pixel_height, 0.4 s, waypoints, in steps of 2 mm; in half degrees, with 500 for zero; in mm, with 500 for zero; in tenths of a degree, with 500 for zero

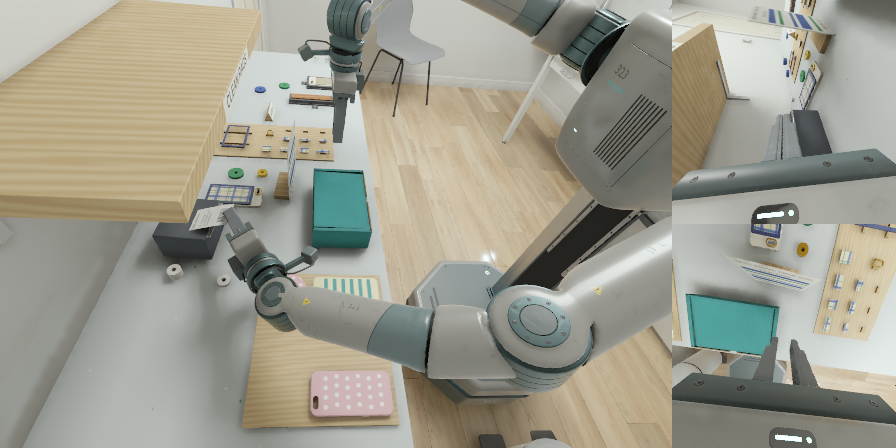R 41 448 695, 0 100 1, -4 -1 100, 22. L -179 504 448, -52 16 84, 27 96 -1, 0. Base. Camera 1410, 6 75 66, 100 -8 0

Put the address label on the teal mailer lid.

R337133481 L298193470500492499499 B500500500
